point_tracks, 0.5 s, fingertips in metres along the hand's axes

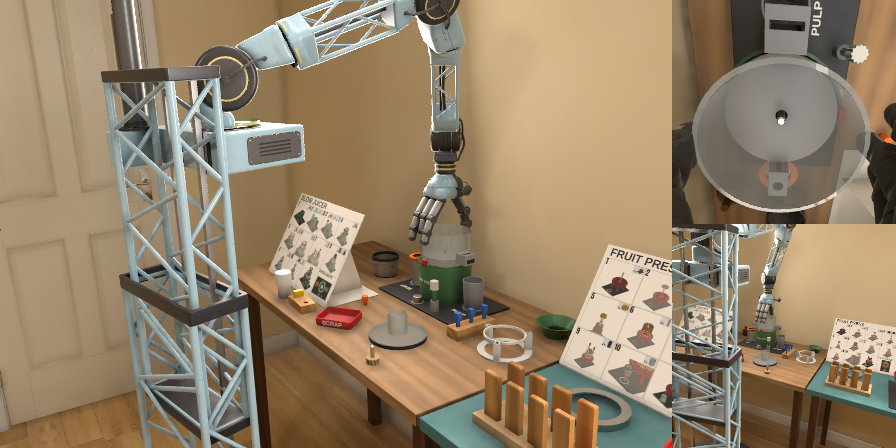R 321 22 1810, 3 97 24, -87 15 -47, 137, tips 0 -83 177, 30 95 176, 0 77 179, -30 94 176. Camera 707, -5 -97 -25
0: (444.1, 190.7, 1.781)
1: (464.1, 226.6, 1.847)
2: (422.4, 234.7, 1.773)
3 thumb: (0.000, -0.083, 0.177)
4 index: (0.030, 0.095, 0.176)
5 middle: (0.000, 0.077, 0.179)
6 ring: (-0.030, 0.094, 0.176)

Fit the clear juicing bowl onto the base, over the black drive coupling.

0: (444.2, 192.3, 1.782)
1: (462.4, 228.5, 1.844)
2: (424.7, 235.9, 1.777)
3 thumb: (0.000, -0.054, 0.182)
4 index: (0.030, 0.096, 0.176)
5 middle: (0.000, 0.024, 0.178)
